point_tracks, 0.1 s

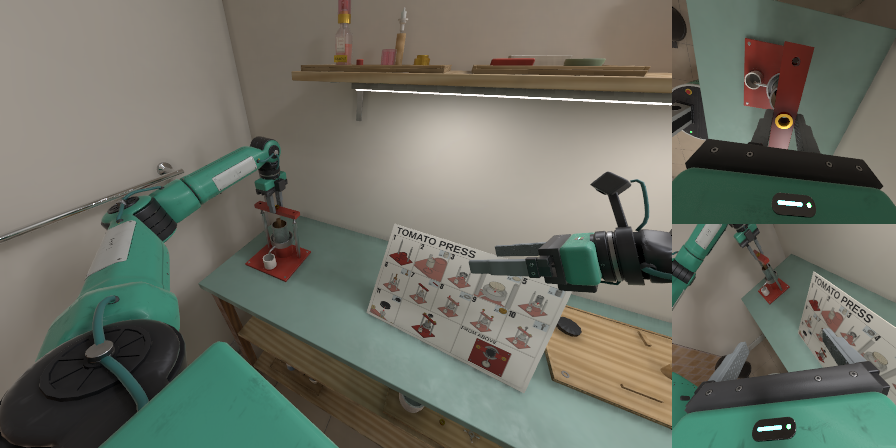R 269 58 386, -59 14 79, 78 -13 61, 110. L -217 -61 816, 1 81 58, 44 -52 73, 32. Base. Camera 658, 0 -81 -58
0: (597.4, 255.0, 0.291)
1: (476.5, 266.4, 0.346)
2: (503.5, 249.3, 0.425)
10: (269.6, 175.2, 0.747)
11: (279.7, 202.9, 0.835)
12: (270.7, 209.5, 0.798)
base: (0.000, 0.000, 0.000)

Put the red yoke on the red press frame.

0: (597.5, 255.1, 0.291)
1: (476.5, 266.4, 0.346)
2: (503.6, 249.3, 0.426)
10: (269.8, 177.0, 0.750)
11: (279.0, 205.0, 0.835)
12: (271.8, 210.3, 0.804)
